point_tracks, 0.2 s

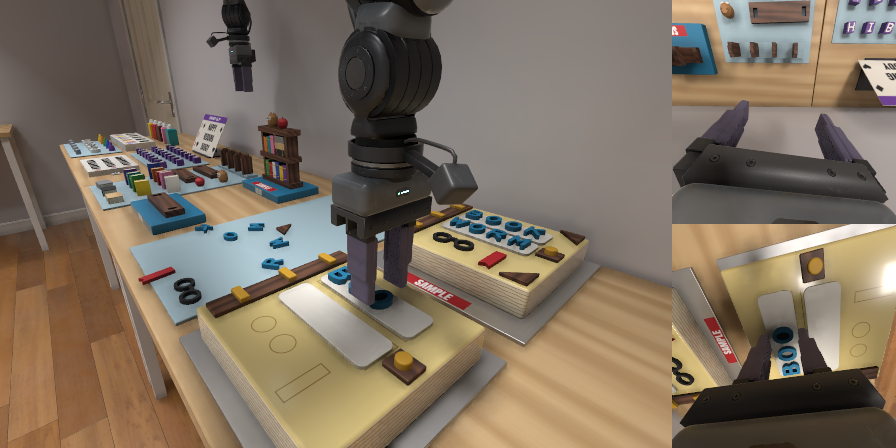R 48 62 375, 1 92 39, -78 25 -57, 40. L -307 -453 1138, 1 92 39, -50 -33 80, 94. Base. Camera 287, -1 -92 -39
0: (383.1, 172.8, 0.329)
1: (397.0, 271.0, 0.392)
2: (358.3, 289.8, 0.358)
10: (238.4, 46.2, 1.091)
11: (238.1, 86.5, 1.184)
12: (247.7, 86.9, 1.092)
base: (0.000, 0.000, 0.000)

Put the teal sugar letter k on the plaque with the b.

0: (362.0, 156.1, 0.343)
1: (381.2, 253.6, 0.406)
2: (337.0, 269.5, 0.373)
10: (238.4, 46.2, 1.091)
11: (238.0, 86.5, 1.184)
12: (247.6, 86.9, 1.092)
